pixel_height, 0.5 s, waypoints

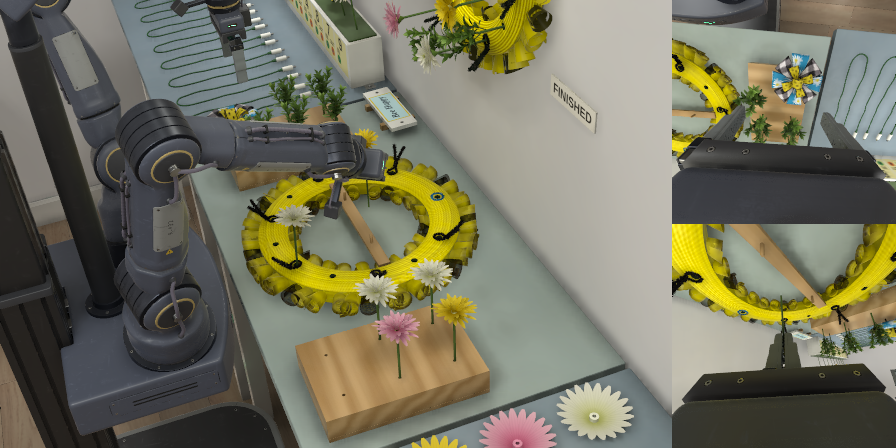R -46 974 1409, 19 70 69, -96 -2 29, 2. L -293 902 1722, 0 100 0, -32 0 95, 110. Base. Camera 1136, -6 61 79, 99 10 0

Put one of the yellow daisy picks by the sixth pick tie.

R388132140502493500498 L234062234500500500500
